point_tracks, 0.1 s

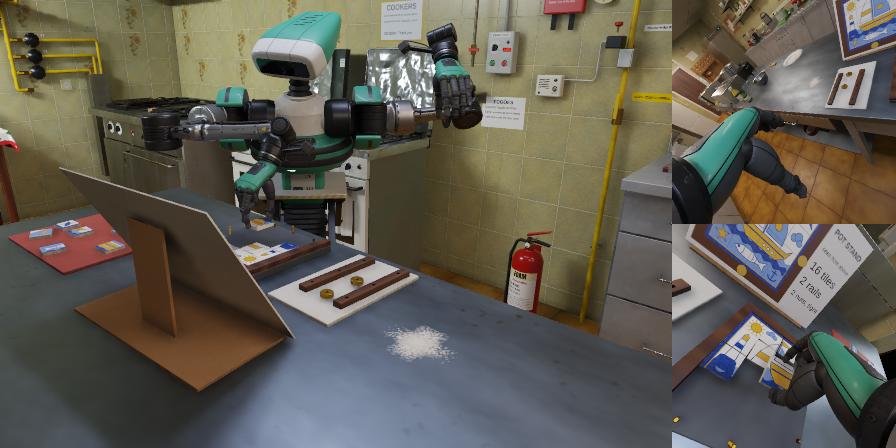R -184 -9 1183, 0 95 32, -67 24 -70, 30, tips 15 15 124, 15 75 125, 7 45 62, -11 42 56, -22 42 51. L 265 -272 1235, 2 98 18, -3 -18 98, 96, tips 15 12 123, 21 -106 124, 4 -106 125, -13 -107 122, -28 -104 102. Base. Camera 468, -1 -94 -34
0: (253.8, 169.1, 1.145)
1: (264.8, 216.9, 1.201)
2: (248.1, 221.8, 1.166)
3: (0.015, 0.015, 0.124)
4: (0.015, 0.075, 0.125)
5: (0.007, 0.045, 0.062)
6: (-0.011, 0.042, 0.056)
7: (-0.022, 0.042, 0.051)
10: (444.4, 60.9, 1.213)
11: (437.8, 112.7, 1.292)
12: (449.2, 111.1, 1.178)
13: (0.015, 0.012, 0.123)
14: (0.021, -0.106, 0.124)
15: (0.004, -0.106, 0.125)
16: (-0.013, -0.107, 0.122)
17: (-0.028, -0.104, 0.102)
base: (0.000, 0.000, 0.000)

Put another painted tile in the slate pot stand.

0: (271.9, 172.4, 1.153)
1: (279.7, 220.6, 1.203)
2: (268.3, 223.9, 1.179)
3: (0.016, 0.028, 0.122)
4: (0.016, 0.061, 0.123)
5: (0.007, 0.044, 0.063)
6: (-0.011, 0.043, 0.056)
7: (-0.021, 0.041, 0.052)
10: (444.3, 61.0, 1.214)
11: (437.7, 112.8, 1.293)
12: (449.1, 111.2, 1.179)
